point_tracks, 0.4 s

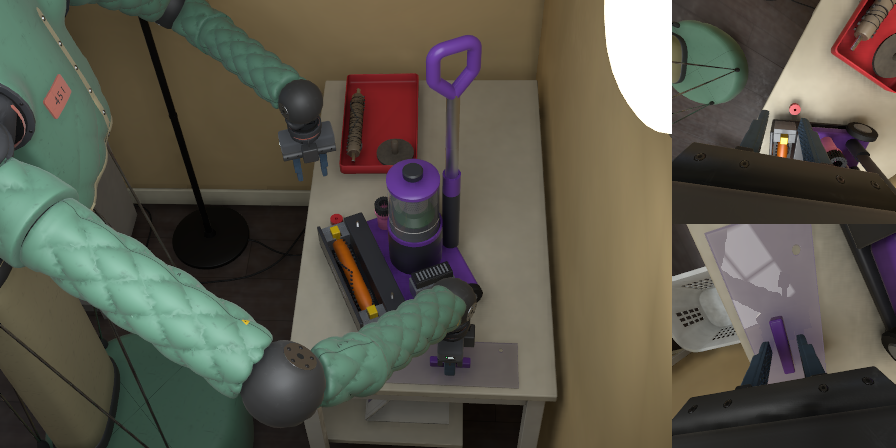R 225 268 1851, 8 62 78, 10 -79 61, 36. L -51 -112 2010, 9 62 78, 98 -21 6, 42. Base. Camera 1652, -8 -62 -78
0: (450.0, 326.9, 1.757)
1: (448.7, 371.6, 1.834)
2: (449.3, 346.9, 1.868)
10: (304.7, 131.9, 1.916)
11: (325.0, 167.9, 2.012)
12: (296.8, 173.8, 2.008)
base: (0.000, 0.000, 0.000)

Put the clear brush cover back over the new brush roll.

0: (450.0, 326.9, 1.757)
1: (448.9, 363.7, 1.844)
2: (449.1, 354.8, 1.857)
10: (304.6, 131.8, 1.916)
11: (324.9, 167.8, 2.012)
12: (296.7, 173.7, 2.008)
